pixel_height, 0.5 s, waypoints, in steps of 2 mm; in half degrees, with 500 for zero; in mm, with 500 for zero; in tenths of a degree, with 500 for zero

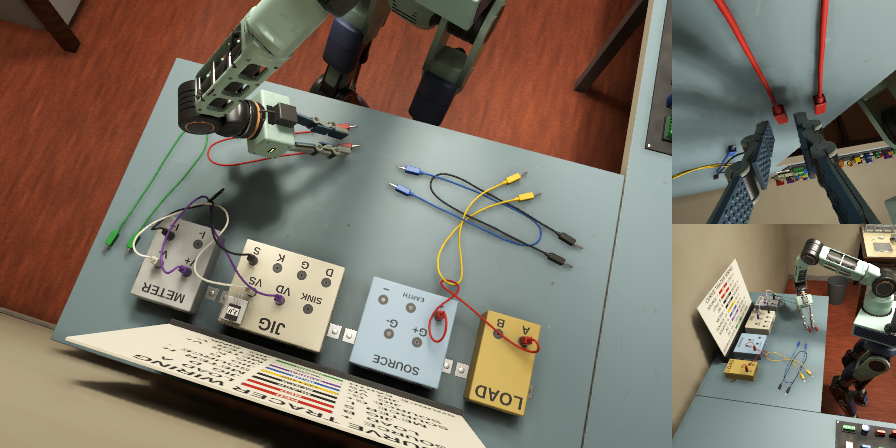R -9 938 453, 76 64 10, -12 0 99, 26. Base. Camera 1772, -1 95 30, 100 1 0

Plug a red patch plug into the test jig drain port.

R336144410499501501500
